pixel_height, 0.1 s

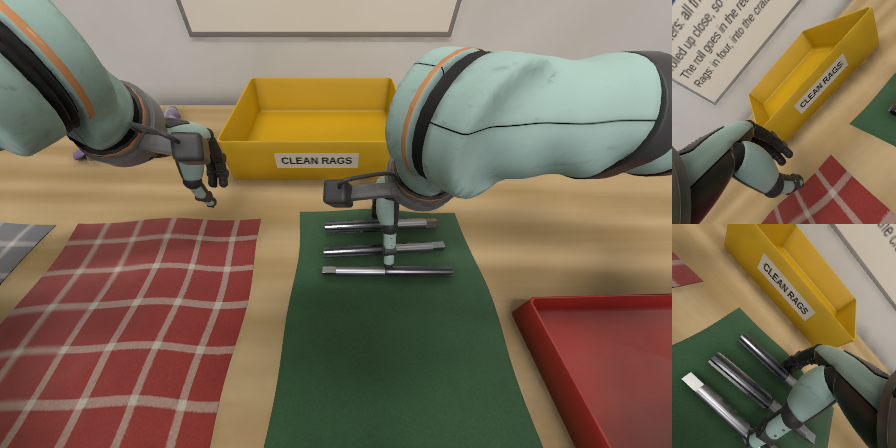R 66 270 203, 0 98 -20, 1 20 98, 81, tips 13 -11 103, 18 89 104, 4 90 105. L -160 219 238, 0 100 0, 1 0 -100, 23, tips 12 -21 105, 18 -57 106, 3 -57 105. Base. Head 0 28. Camera 297, 0 77 63, 100 0 0

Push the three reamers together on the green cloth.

R384238026504499500500t500499500i500500500m500500500 L213188078500500500501t500500500i500499500m500500500 B500500500
